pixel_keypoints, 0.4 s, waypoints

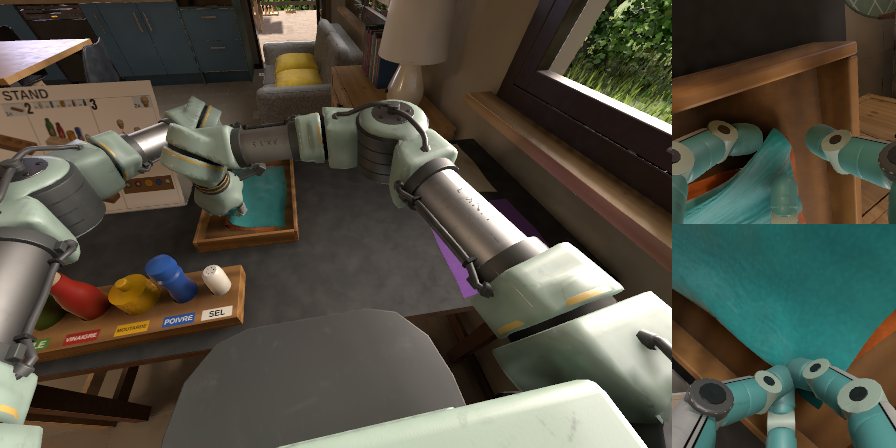R -250 -36 581, -19 28 94, 9 96 -27, 0, tips 0 -1 145, 7 5 149, -8 2 150. L -303 -174 741, -9 16 98, -47 -88 10, 32, tips 0 24 147, 21 -12 147, -21 -12 147. Base. Head -10 48. Camera 470, 0 -66 -75

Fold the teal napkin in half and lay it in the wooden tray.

R381444502394468503394485499t500509495i480488487m523490486 L386386501398404501404422502t500497500i497501500m503502500 B500500500 E500500
